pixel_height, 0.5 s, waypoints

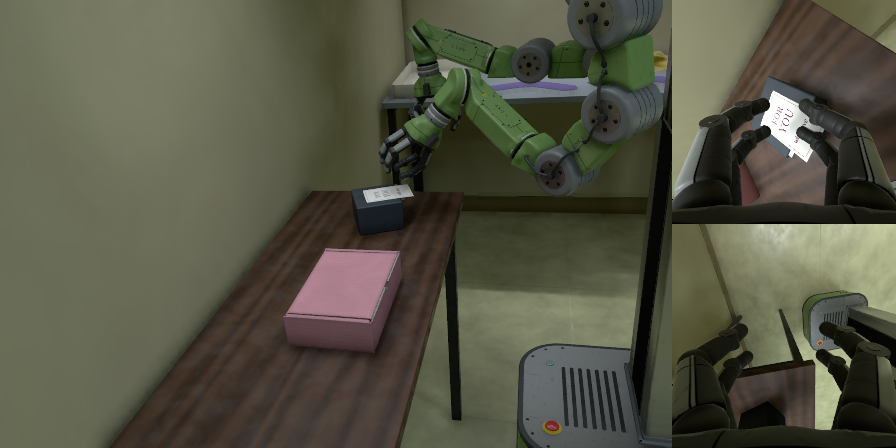R 227 542 1678, 11 99 -4, 92 -12 -38, 79, tips 19 -48 147, 18 47 147, -18 47 147, -18 -47 146. L 78 540 1393, -67 74 11, 70 58 41, 32, tips 19 24 147, 18 -24 146, -18 -24 147, -18 24 147. Base. Camera 673, -5 44 90, 99 12 0

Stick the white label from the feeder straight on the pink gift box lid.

R437125131500500500500t500500500i500500500m500500500r500500500 L412170121466508526499i500500500m500500500r500500500 B500500500
